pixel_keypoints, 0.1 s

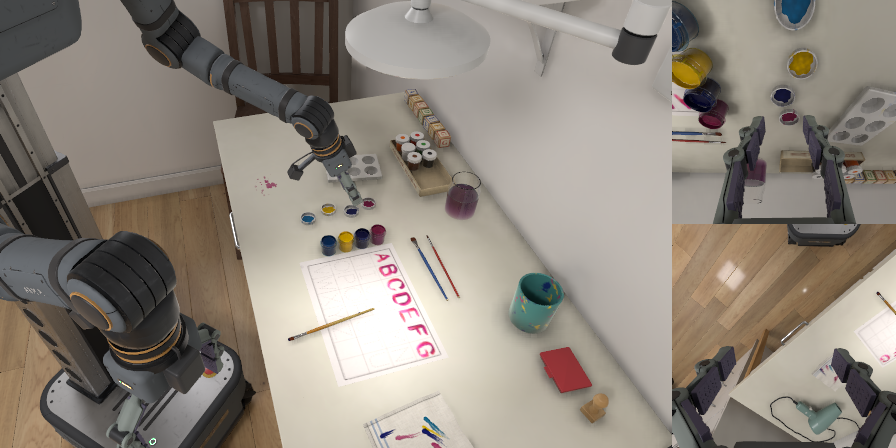R -176 209 586, -1 71 71, 48 -62 62, 106. L 33 -76 1164, 34 56 75, -36 -66 66, 46. Camera 838, 0 -71 -71

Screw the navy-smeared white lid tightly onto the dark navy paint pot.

R320688500305845500379707500 L495414519
